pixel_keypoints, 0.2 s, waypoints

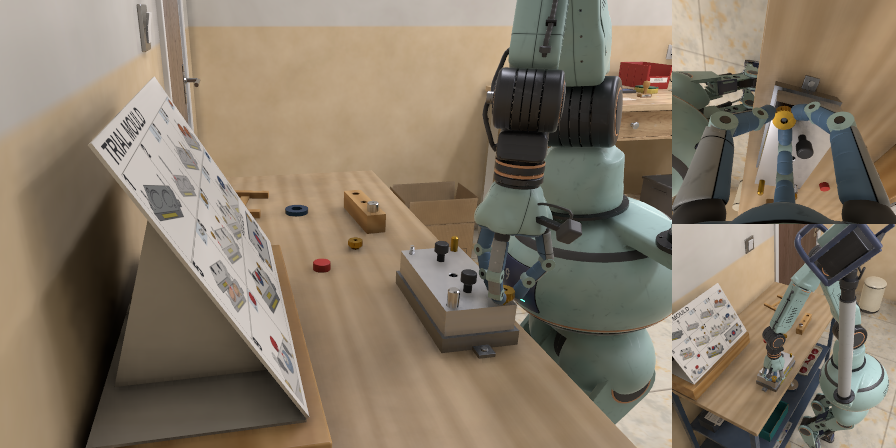R 226 87 753, -1 93 36, -100 -3 6, 20, tips 0 -19 146, 16 8 145, -13 9 146. Base. Camera 428, 0 -93 -36

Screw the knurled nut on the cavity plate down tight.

R676468497675596495657592501t500524485i470484478m528481477 B500500500
